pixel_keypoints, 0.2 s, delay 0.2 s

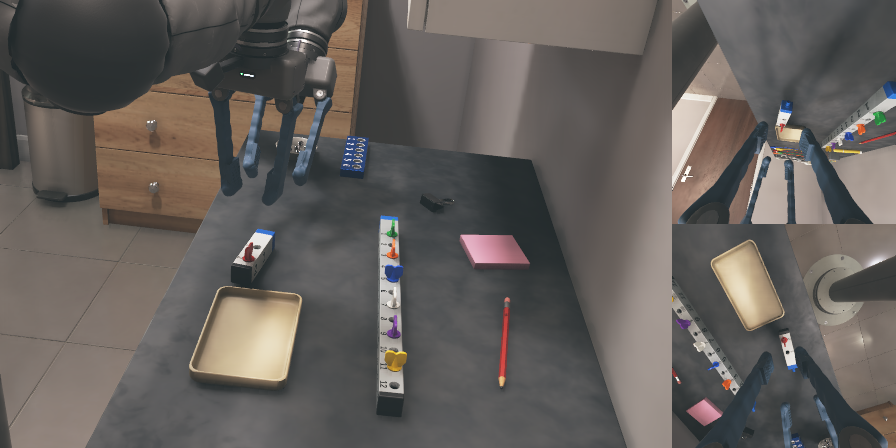R -98 -45 907, -8 88 47, -95 -22 24, 34. L -79 -74 1026, -20 94 -28, 98 16 -14, 50. Camera 525, 8 -88 -47

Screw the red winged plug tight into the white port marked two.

done
